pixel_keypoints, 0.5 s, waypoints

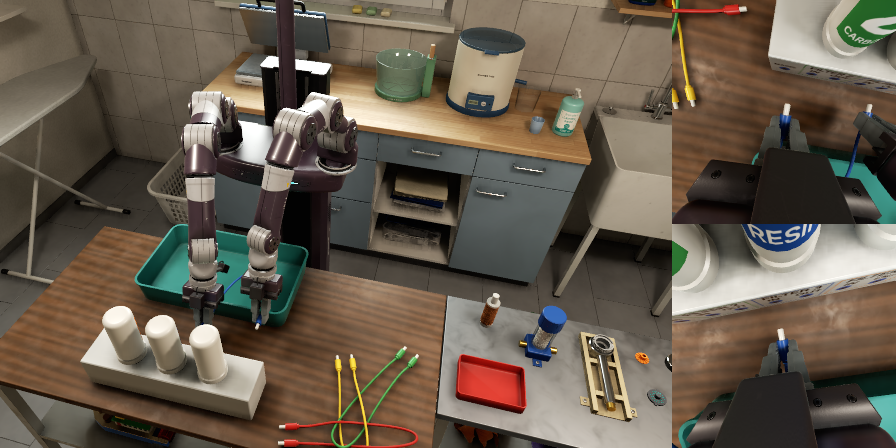R -355 268 1286, -10 91 41, -97 -18 15, 14. L -196 240 1247, -10 91 40, -97 -17 15, 14. Base. Camera 1148, 3 -75 -66

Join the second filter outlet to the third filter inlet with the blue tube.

R366617504371675504364672502 L426576500421635499427637501 B500500500
